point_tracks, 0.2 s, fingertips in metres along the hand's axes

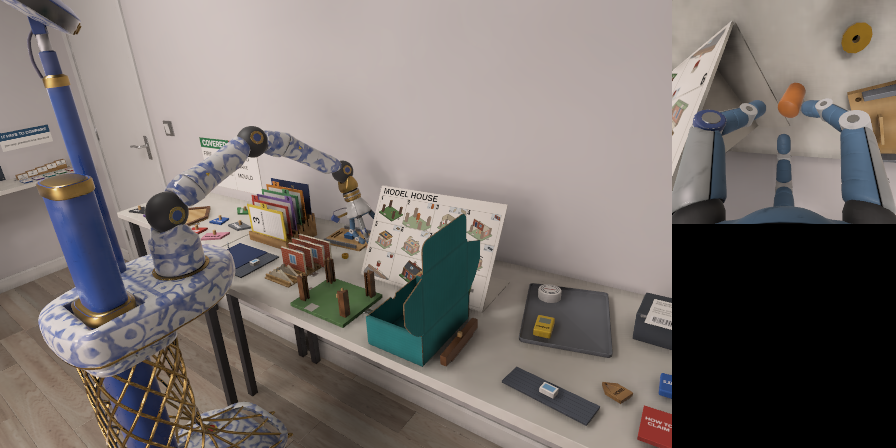R 117 51 1613, 38 91 15, 12 -21 97, 47, tips 0 -32 147, 27 16 146, -27 16 146. Base. Camera 1548, -10 -92 -38
0: (355.8, 205.9, 1.595)
1: (368.1, 240.0, 1.581)
2: (369.0, 235.4, 1.646)
3 thumb: (0.000, -0.032, 0.147)
4 index: (0.027, 0.016, 0.146)
5 middle: (-0.027, 0.016, 0.146)
base: (0.000, 0.000, 0.000)

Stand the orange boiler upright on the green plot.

0: (356.4, 211.2, 1.602)
1: (368.7, 245.2, 1.588)
2: (369.6, 240.3, 1.653)
5 middle: (-0.028, 0.016, 0.146)
